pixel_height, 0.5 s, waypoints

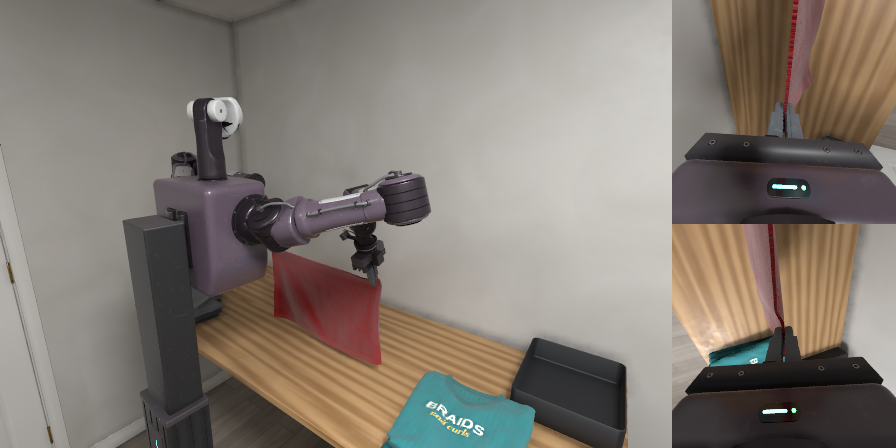R 116 434 1015, 21 94 25, 62 -33 71, 3. L -245 435 1336, 23 94 25, -63 33 -70, 3. Base. Camera 779, 0 24 97, 100 0 0

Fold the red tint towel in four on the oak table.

R371283337501500499498 L272250337501500500497 B500500500
